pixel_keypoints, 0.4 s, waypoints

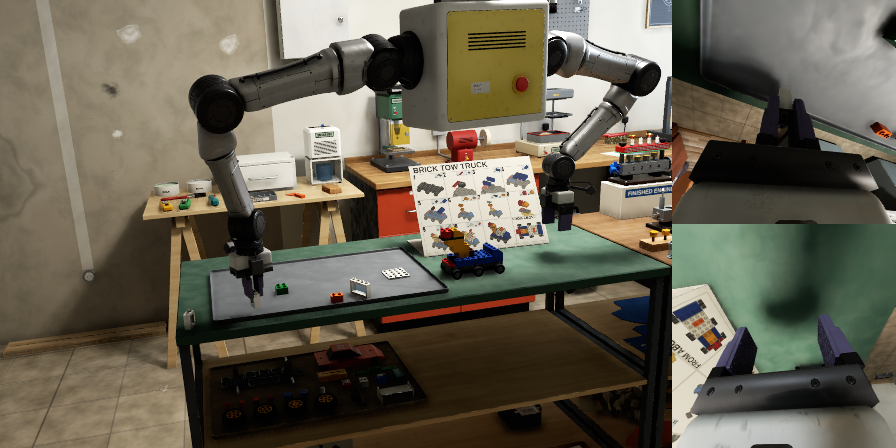R 662 -3 1849, 6 96 26, 22 24 -94, 76. L -207 168 1545, 6 96 26, 87 -17 45, 15. Camera 1436, -6 -96 -26

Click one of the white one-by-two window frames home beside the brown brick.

R719439500709492500727503500 L464488547471554542463554551
